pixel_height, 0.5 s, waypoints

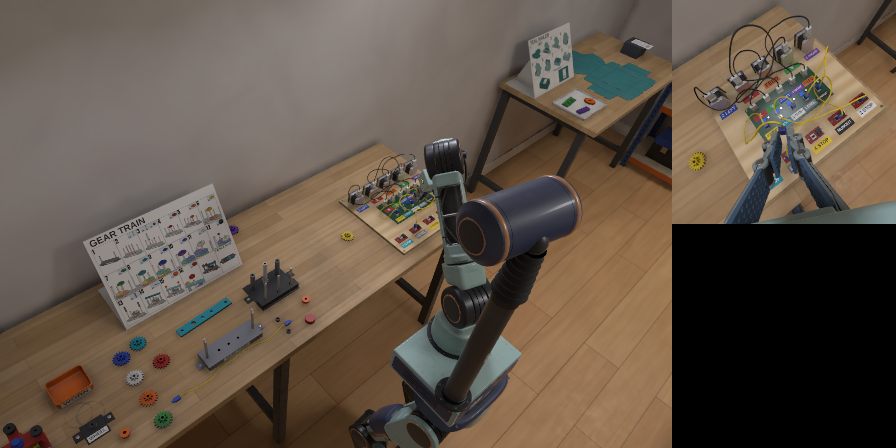R 420 1228 1397, -11 90 41, 94 -4 34, 11. Base. Camera 1384, 7 71 70, 100 -9 0

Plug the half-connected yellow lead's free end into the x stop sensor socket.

R438198140529458522489 B500500500
